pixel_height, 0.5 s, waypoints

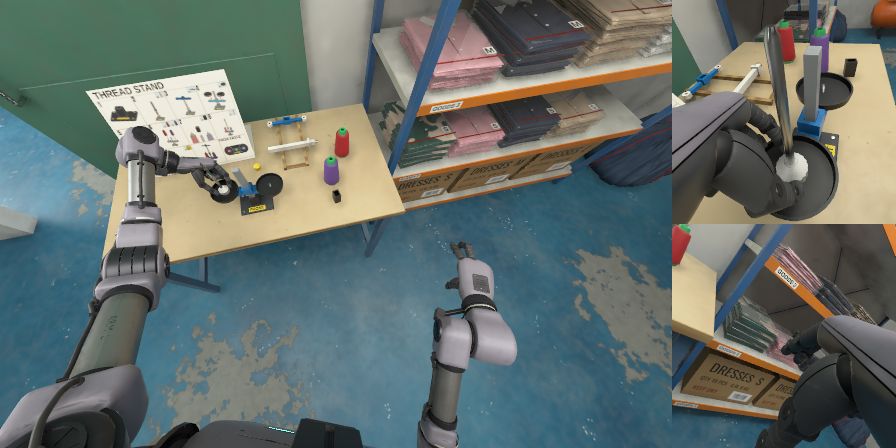R 326 620 140, 13 90 41, 19 -43 88, 96, tips 15 -12 123, 26 105 124, 5 106 125, -11 40 66, -27 38 59. L -375 630 401, 32 88 -34, -67 -4 -74, 14, tips 15 -27 124, 22 -67 125, 5 -45 63, -12 -43 56, -28 -40 50. Base. Head 9 67. Camera 739, 0 92 40, 100 0 0

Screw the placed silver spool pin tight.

R452265119500500500500t500500501i500500500m500500500r500500499l500500500 L221187110499504500507t500506500i500495500m500500500r500501501l500501501
